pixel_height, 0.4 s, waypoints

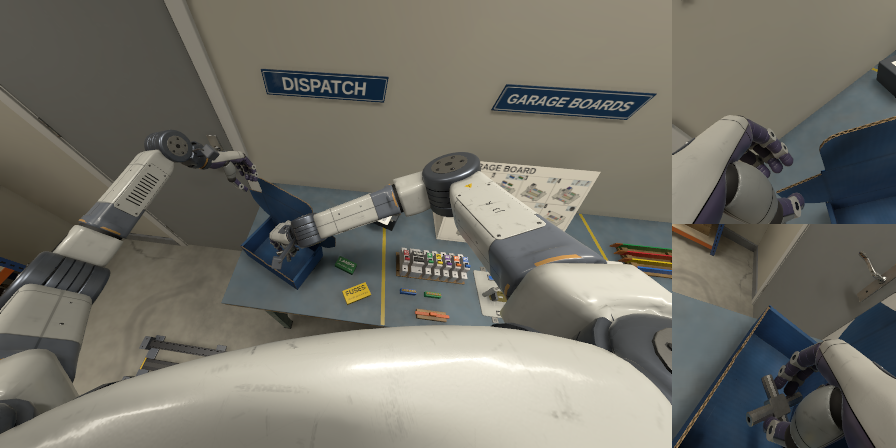R -160 653 327, 0 100 0, -83 0 56, 30, tips 16 24 124, 24 69 125, 7 69 125, -11 43 56, -22 42 51. L -271 512 488, 27 95 -13, -39 -1 -92, 30, tips 15 -24 124, 21 -69 126, 4 -69 125, -12 -69 122, -28 -72 109. Base. Head -8 57. Camera 760, 0 84 55, 100 0 0

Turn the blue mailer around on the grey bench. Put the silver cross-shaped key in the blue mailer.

R286249108500500500485t502516496i500493498m499493498r500500500l501499501 L253183232500522499501t500501500i500500500m500501500r500500500l500500500 B500500500 E501500
